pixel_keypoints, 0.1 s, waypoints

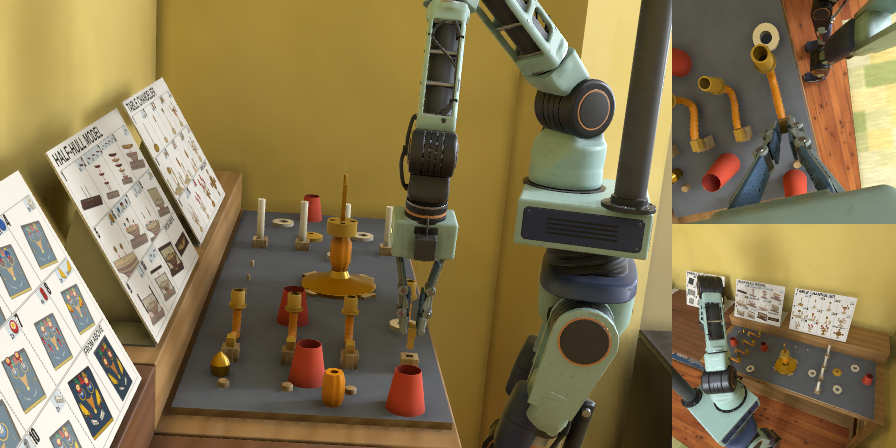R 122 152 1505, -7 91 40, 100 7 3, 13. Base. Camera 1418, 6 -96 -26

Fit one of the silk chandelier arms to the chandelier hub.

R579516516564615516580617516 B499500500
